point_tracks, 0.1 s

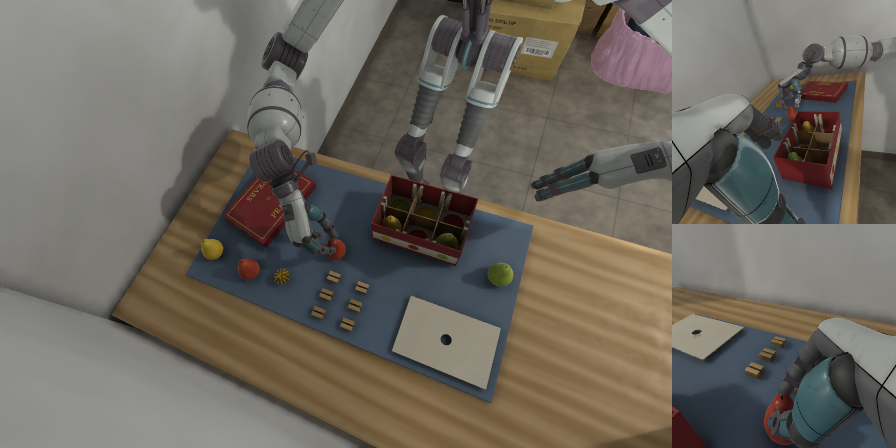R -13 47 971, 65 44 61, -19 88 -43, 10, tips 21 36 153, 24 77 154, 9 54 85. L 469 -84 746, -11 18 98, 97 -18 14, 119, tips 21 14 152, 30 -130 154, 6 -130 154. Base. Camera 965, -13 -43 -89
0: (296.3, 220.4, 0.897)
1: (330.9, 236.1, 0.977)
2: (328.6, 246.5, 0.964)
3: (0.021, 0.036, 0.153)
4: (0.024, 0.077, 0.154)
5: (0.009, 0.054, 0.085)
10: (624.8, 159.4, 0.629)
11: (603.3, 174.8, 0.756)
12: (541.2, 186.6, 0.736)
13: (0.021, 0.014, 0.152)
14: (0.030, -0.130, 0.154)
15: (0.006, -0.130, 0.154)
base: (0.000, 0.000, 0.000)

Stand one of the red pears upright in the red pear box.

0: (296.1, 220.0, 0.895)
1: (330.4, 237.4, 0.973)
2: (328.9, 244.5, 0.964)
3: (0.022, 0.049, 0.150)
4: (0.026, 0.064, 0.152)
5: (0.009, 0.054, 0.081)
10: (624.7, 159.6, 0.629)
11: (603.3, 175.0, 0.756)
12: (541.1, 186.7, 0.736)
13: (0.021, 0.013, 0.152)
